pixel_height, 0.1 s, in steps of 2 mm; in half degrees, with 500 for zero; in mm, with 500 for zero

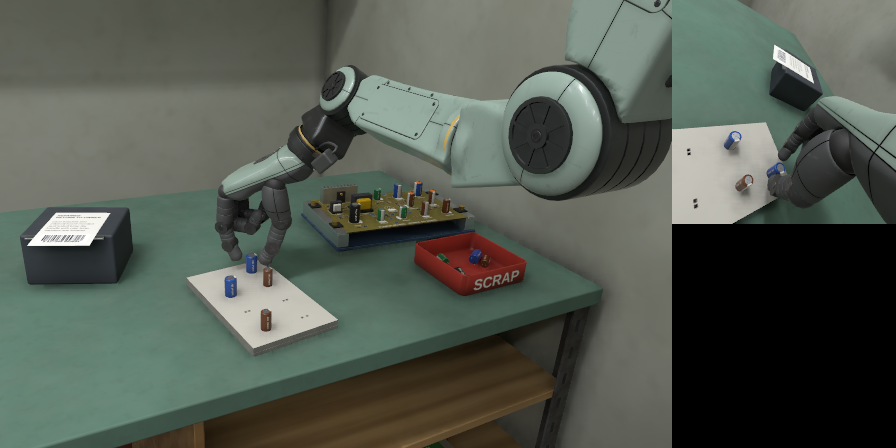R -104 353 744, -4 100 0, -98 -4 21, 11, tips 19 35 148, 21 78 150, 8 52 89, -13 48 79. Camera 1177, 2 38 93, 100 -5 0

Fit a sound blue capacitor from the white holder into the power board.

R250256408501500500501t500500500i500500500m500500500r500500500
